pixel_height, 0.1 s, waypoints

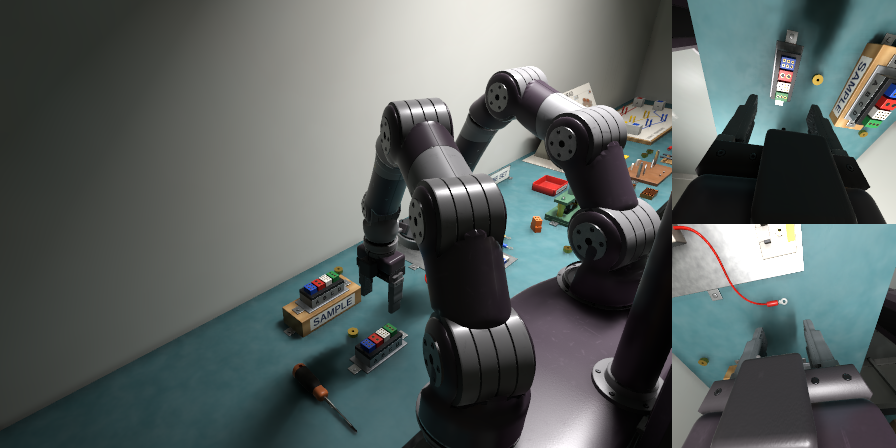R 257 688 1016, 0 100 0, 67 0 -74, 54. L 72 655 816, 0 100 0, -67 0 74, 72. Base. Camera 817, -2 50 87, 100 4 0

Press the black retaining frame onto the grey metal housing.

done
